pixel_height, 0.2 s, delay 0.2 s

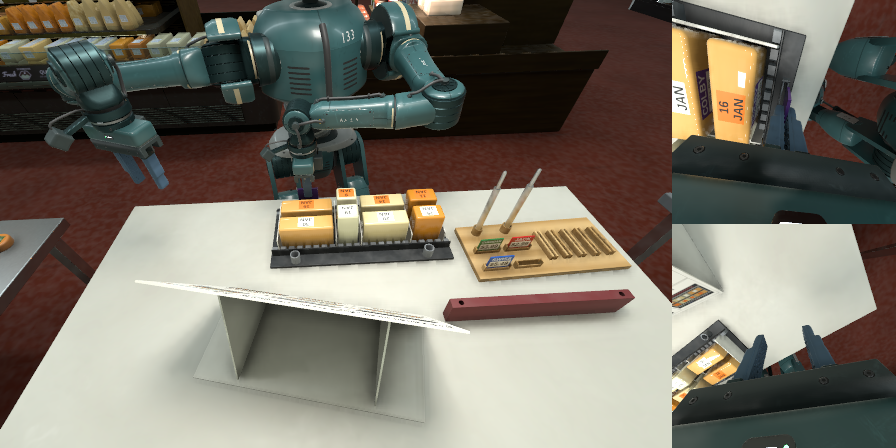R -379 364 474, 1 100 0, -95 1 32, 49. L -85 518 611, 1 100 -1, -4 1 100, 3. Base. Camera 595, -1 73 69, 100 2 0

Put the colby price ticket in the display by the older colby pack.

R149178232 L307194064500499501497 B500500500
